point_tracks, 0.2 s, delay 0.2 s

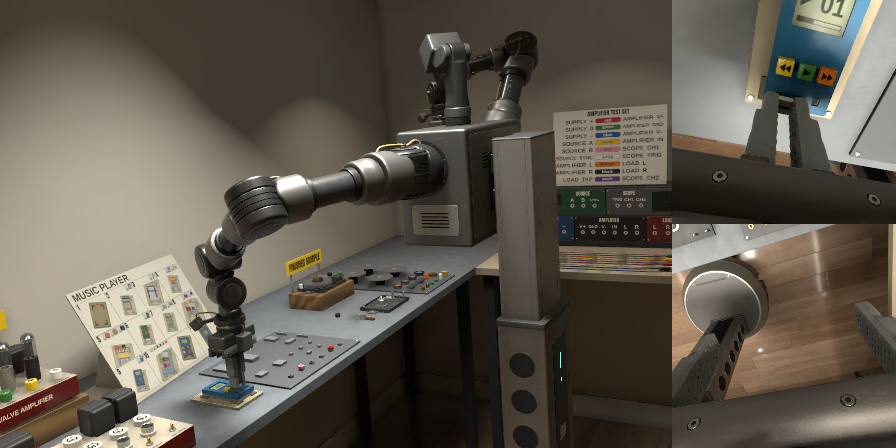R 356 -217 2243, 9 98 16, 55 -19 82, 110. L -220 350 1537, 9 98 17, 51 -19 84, 11. Base. Camera 623, -9 -98 -16
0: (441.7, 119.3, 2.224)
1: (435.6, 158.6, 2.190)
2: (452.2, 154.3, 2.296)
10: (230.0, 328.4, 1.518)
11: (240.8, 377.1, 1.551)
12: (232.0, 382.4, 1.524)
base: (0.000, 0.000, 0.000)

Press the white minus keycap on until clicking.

0: (441.7, 119.4, 2.224)
1: (435.6, 158.7, 2.191)
2: (452.2, 154.4, 2.297)
10: (228.4, 330.9, 1.515)
11: (238.0, 380.4, 1.544)
12: (231.4, 384.4, 1.524)
